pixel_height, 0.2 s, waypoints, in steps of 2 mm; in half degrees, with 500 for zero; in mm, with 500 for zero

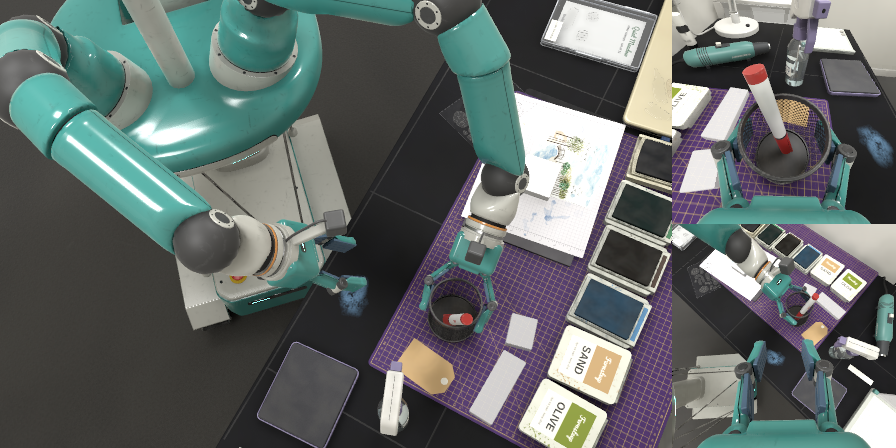R -72 854 311, 60 78 15, 23 0 -97, 46. L 75 1054 289, -38 48 -79, -91 -1 42, 78. Camera 1866, -9 91 40, 99 10 0

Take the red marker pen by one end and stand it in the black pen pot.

R347263506 L450316403500500500490
